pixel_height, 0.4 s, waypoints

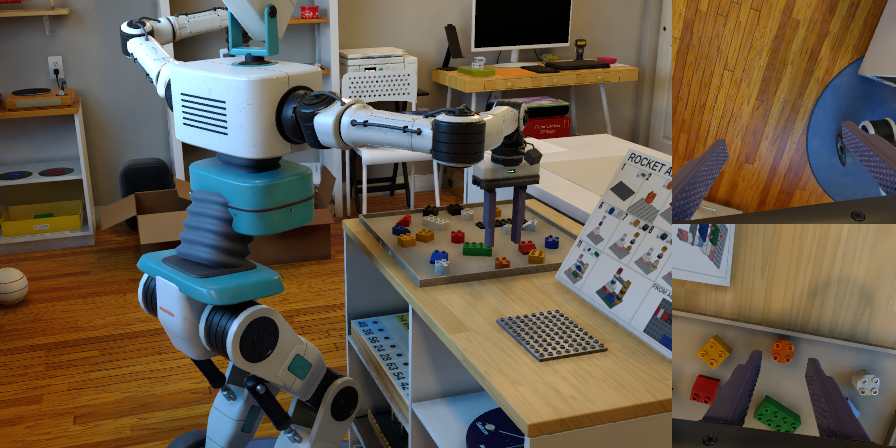R 335 564 1571, -1 100 0, -96 -1 -28, 50. L -281 402 2291, 0 100 0, 67 0 -74, 128. Base. Camera 640, -1 32 95, 100 3 0

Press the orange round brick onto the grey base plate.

R505240072500503499500 L241107238500500500500 B500500500
